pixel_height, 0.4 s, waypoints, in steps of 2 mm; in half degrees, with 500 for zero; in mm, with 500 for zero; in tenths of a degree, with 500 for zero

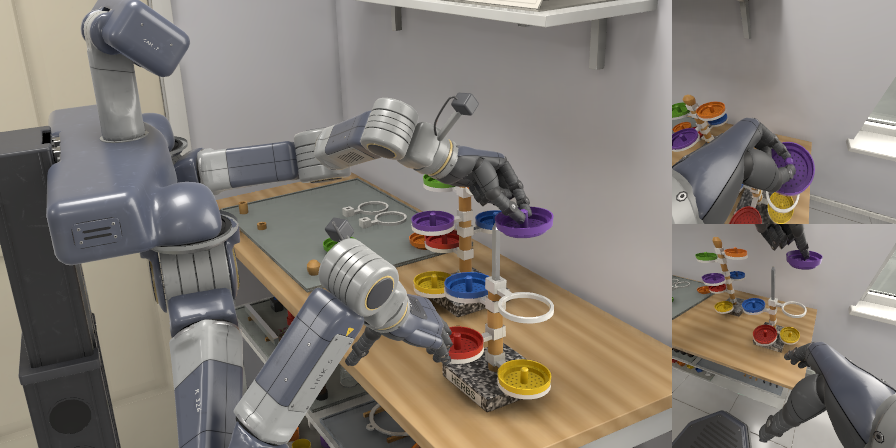R 38 558 921, -28 87 41, 90 9 43, 96, tips 15 -12 123, 21 106 124, 4 106 125, -13 107 122, -28 104 102. L 242 428 1067, 56 76 -33, -55 4 -83, 1, tips 16 -35 124, 17 -57 126, 7 -45 63, -10 -42 56, -22 -42 51. Base. Camera 1631, -3 37 93, 100 7 0

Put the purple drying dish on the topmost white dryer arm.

R391348536t500500500 L526262560498470505499t502486495i501514495m500500500r500500500l500500500 B500500500
